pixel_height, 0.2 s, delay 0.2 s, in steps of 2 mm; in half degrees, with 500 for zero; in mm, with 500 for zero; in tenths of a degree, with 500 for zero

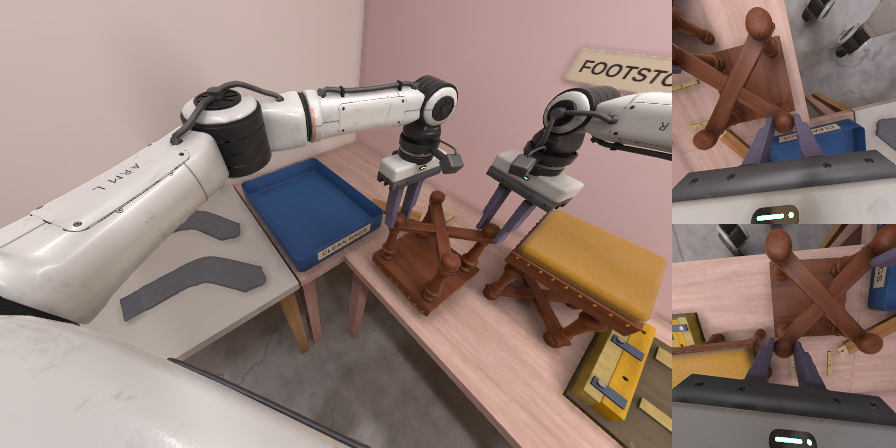R 355 378 346, 0 100 0, -39 0 92, 36. L 148 377 386, 0 100 0, -87 0 -49, 36. Base. Camera 1315, 0 72 70, 100 0 0

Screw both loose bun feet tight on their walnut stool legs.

R491229469500602500490 L397218468499603500490 B500500500
